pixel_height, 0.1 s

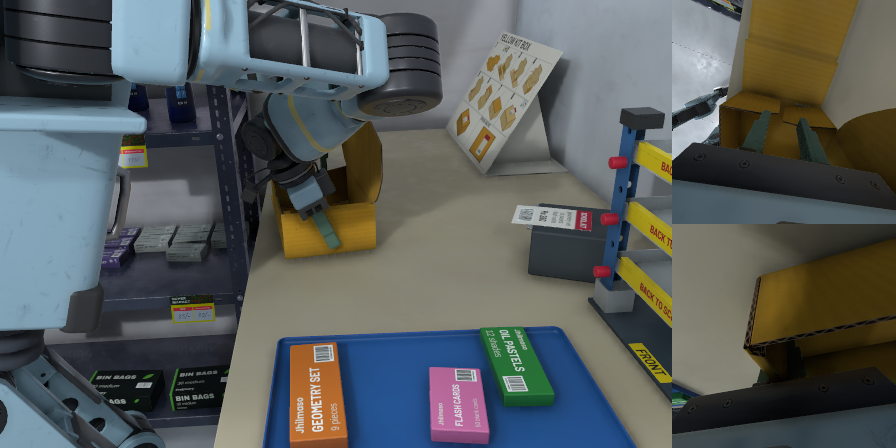R -27 424 920, 40 92 5, -16 2 99, 9. L -65 368 1141, 1 100 1, 98 -1 17, 38. Base. Camera 454, -2 40 92, 100 5 0

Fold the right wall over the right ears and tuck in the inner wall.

R331240024500500503491 L310169079500500502501 B500500500
